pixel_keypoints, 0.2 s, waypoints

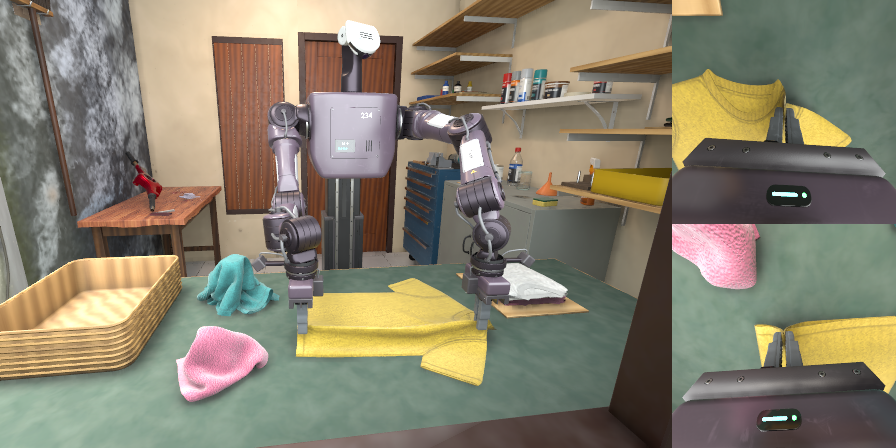R -72 221 739, -1 96 26, -5 -26 96, 5. L 318 217 755, 0 96 26, 5 26 -96, 4. Base. Camera 453, 0 -96 -27

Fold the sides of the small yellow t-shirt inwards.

R465554487466637489466630481 L651549492646629493642624485 B500500500
